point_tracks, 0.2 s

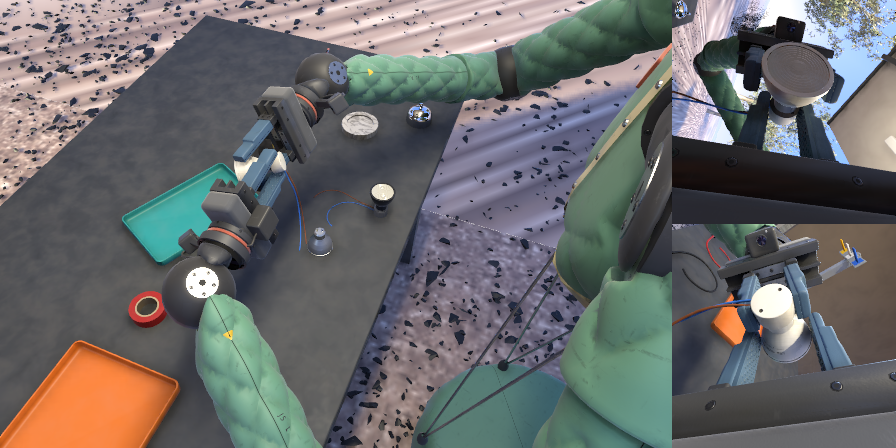R -120 -79 761, -47 74 -49, -31 -65 -69, 49. L -89 -81 749, 37 -79 49, -31 -60 -74, 27. Camera 816, 0 -64 -77
0: (293.7, 114.7, 0.820)
1: (260.9, 184.9, 0.785)
2: (240.9, 150.2, 0.738)
10: (232.1, 233.7, 0.691)
11: (265.1, 154.1, 0.732)
12: (278.5, 176.9, 0.766)

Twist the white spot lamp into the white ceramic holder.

0: (289.9, 105.5, 0.806)
1: (260.3, 179.4, 0.783)
2: (242.4, 154.2, 0.737)
10: (231.4, 233.8, 0.690)
11: (268.6, 161.1, 0.741)
12: (274.2, 170.8, 0.756)
